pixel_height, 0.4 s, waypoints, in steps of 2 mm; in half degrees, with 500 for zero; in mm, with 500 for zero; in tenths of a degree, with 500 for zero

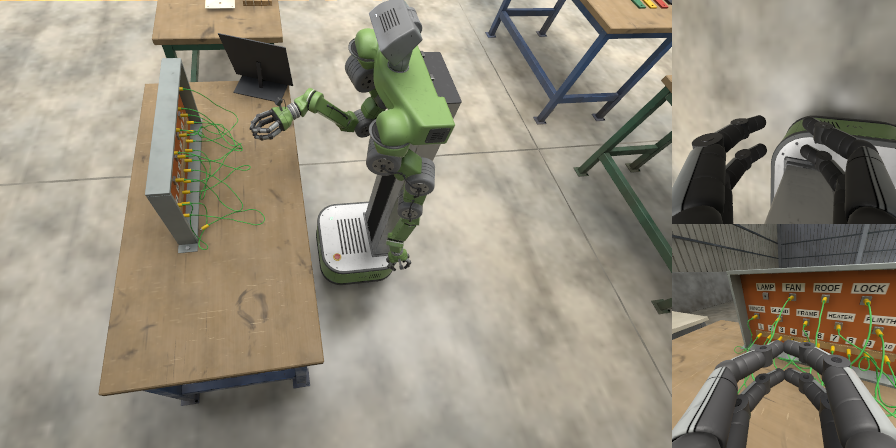R -220 1031 970, -83 20 -51, -52 1 85, 0, tips 18 -7 146, 18 6 146, -18 6 146, -18 -6 146. L 467 1701 737, 28 96 -7, -95 27 -14, 40, tips 18 28 147, 18 -28 147, -18 -28 147, -18 28 147. Base. Camera 2112, 7 87 49, 100 -8 0

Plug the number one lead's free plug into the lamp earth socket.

R253173508475490533500t500502499i500496498m500497499r500503499 L398264206500500500501t500500500i500500500m500500500r500500500 B500500500
